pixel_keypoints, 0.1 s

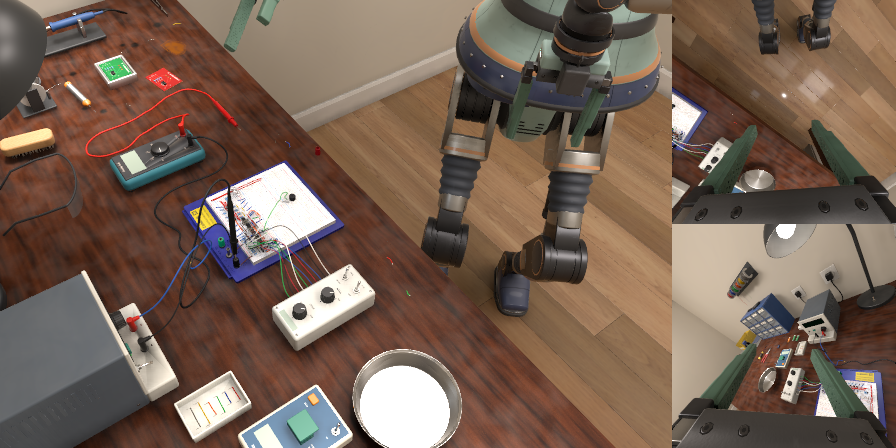R -125 -275 838, -24 88 -40, -63 18 76, 80. L 299 -130 852, -2 64 77, 98 15 -9, 80. Camera 817, 2 -64 -77

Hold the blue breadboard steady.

R439123493462170498405214468 L733258500
